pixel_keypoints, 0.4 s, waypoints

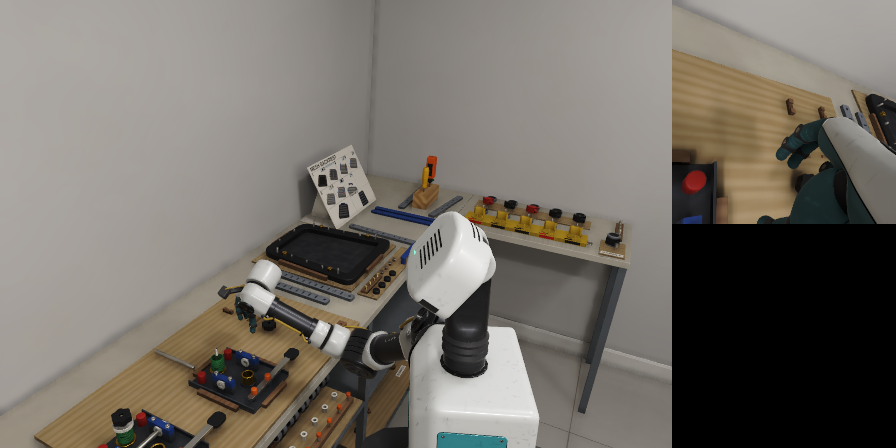R -249 276 1460, -2 91 41, -49 -37 79, 56, tips 15 11 124, 24 82 125, 6 82 125, -10 40 66, -21 39 60. Base. Camera 1773, 2 -91 -42

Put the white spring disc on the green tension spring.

R443570581444634574445610582t500499500i500500500m500501500r500500500l500500500 B500500500
